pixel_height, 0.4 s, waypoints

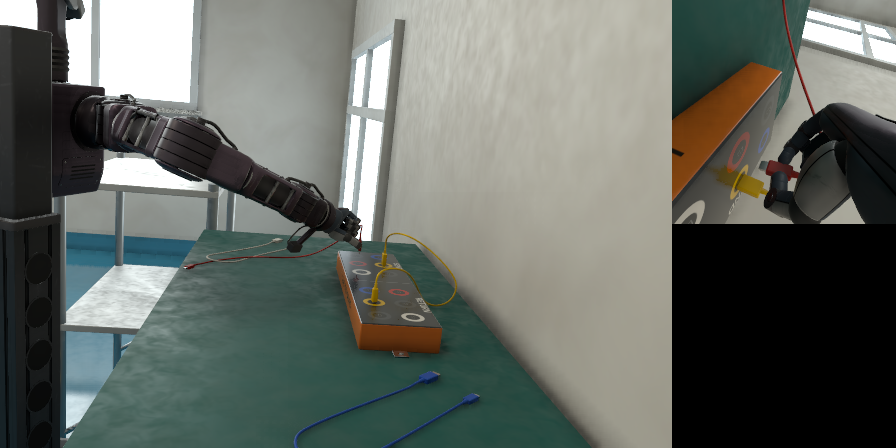R 81 292 1247, 86 50 7, -7 0 100, 3, tips 14 27 91, 16 47 93, 5 38 52, -8 37 46, -19 35 43. Base. Camera 376, 2 20 98, 100 -9 0

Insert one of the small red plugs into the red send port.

R361250072507499501497t502515492i503485489m500500500r500500500l500500500 B500500500
